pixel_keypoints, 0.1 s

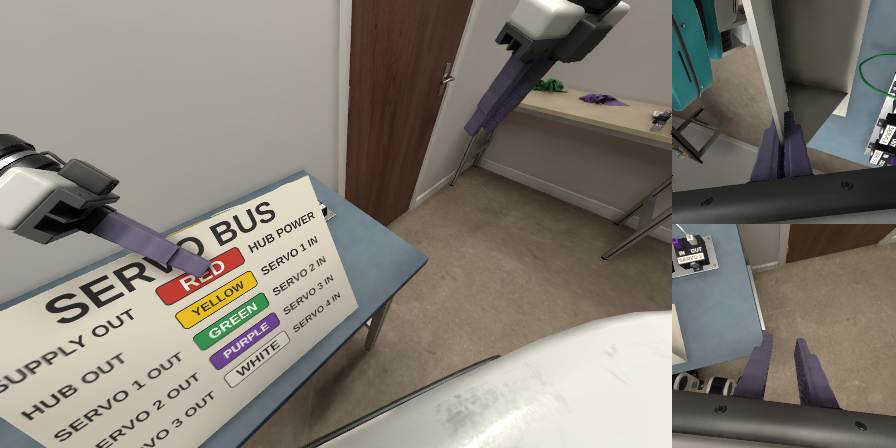R 259 -176 397, -10 47 88, 94 -25 24, 28. L -190 56 308, 65 55 53, -56 -13 82, 3. Base. Head -20 46. Camera 1333, 0 -70 -72

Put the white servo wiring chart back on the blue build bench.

R705233500 L255485495360551546362570439 E501500
